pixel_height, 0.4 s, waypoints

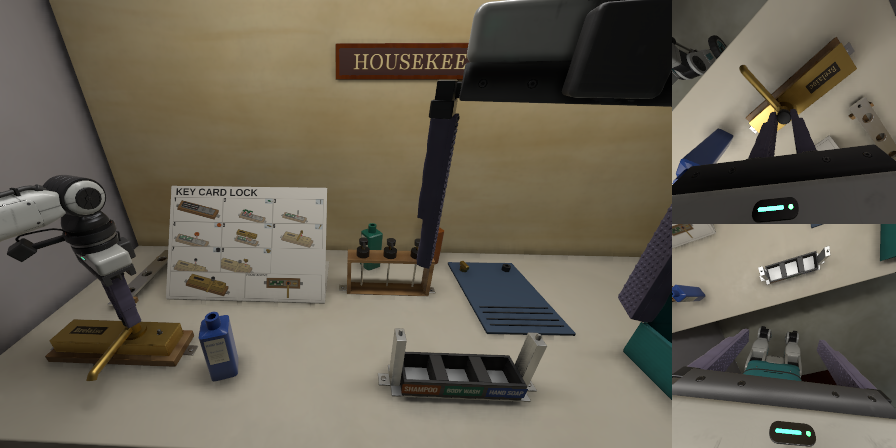R 141 130 178, 0 100 0, 90 0 -43, 128. L -418 425 428, 0 100 0, -82 0 57, 25. Base. Camera 522, 0 45 89, 100 0 0

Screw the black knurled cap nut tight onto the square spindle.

R520269392 L127314097500590500494 B500500500
